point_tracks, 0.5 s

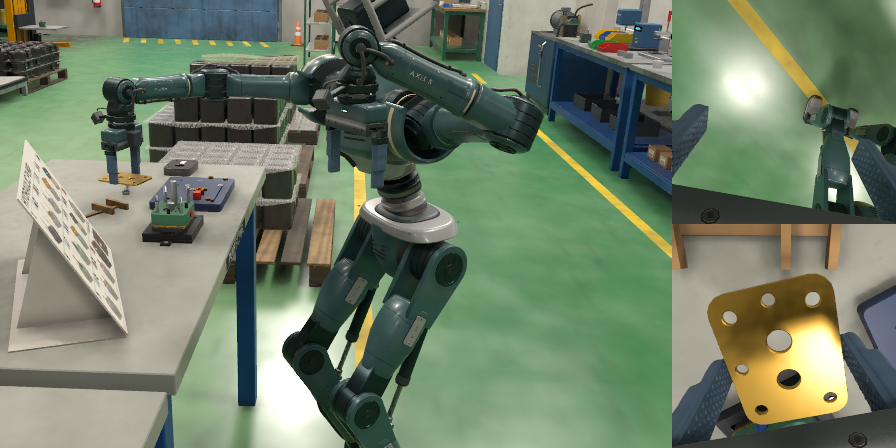R -524 -123 1842, -3 94 33, 32 -31 90, 84. L 32 -87 1250, -2 95 32, -58 -27 76, 110. Base. Camera 623, 3 -94 -33
0: (120.8, 126.0, 1.802)
1: (111.7, 178.9, 1.796)
2: (135.7, 168.6, 1.889)
10: (355.7, 100.4, 1.212)
11: (331.4, 163.5, 1.300)
12: (378.0, 180.3, 1.200)
base: (0.000, 0.000, 0.000)

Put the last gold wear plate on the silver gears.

0: (130.6, 120.2, 1.757)
1: (142.6, 173.5, 1.763)
2: (125.3, 165.1, 1.830)
10: (355.9, 100.4, 1.212)
11: (331.5, 163.5, 1.300)
12: (378.2, 180.3, 1.200)
